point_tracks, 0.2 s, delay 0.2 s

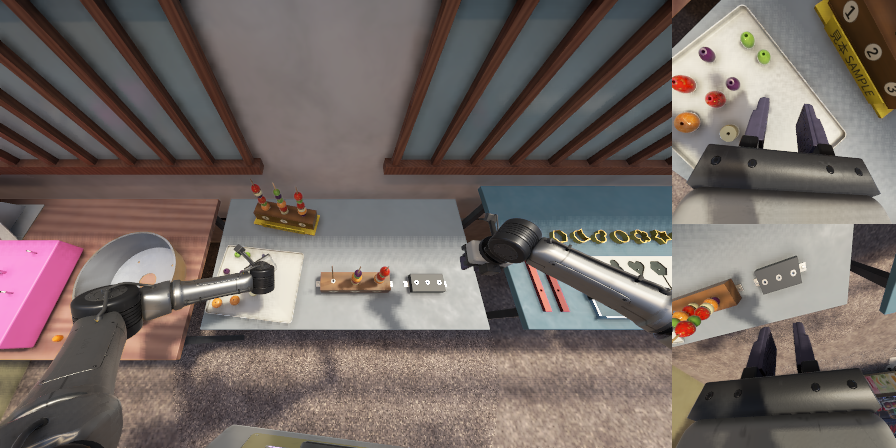R 381 110 637, 0 43 90, 99 9 -4, 24. L -284 144 841, -35 -12 93, 82 -51 25, 36. Base. Head 6 64. Camera 940, 0 -43 -90
0: (497.0, 247.8, 0.529)
1: (461.6, 261.2, 0.638)
2: (477.5, 262.7, 0.636)
10: (260.6, 271.9, 0.730)
11: (265.7, 257.4, 0.848)
12: (252.2, 265.6, 0.834)
base: (0.000, 0.000, 0.000)
head: (0.101, 1.122)

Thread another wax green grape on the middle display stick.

0: (497.0, 247.8, 0.529)
1: (461.5, 261.2, 0.638)
2: (477.5, 262.7, 0.637)
10: (241.6, 258.8, 0.772)
11: (245.4, 247.8, 0.888)
12: (233.5, 257.4, 0.871)
head: (0.102, 1.122)
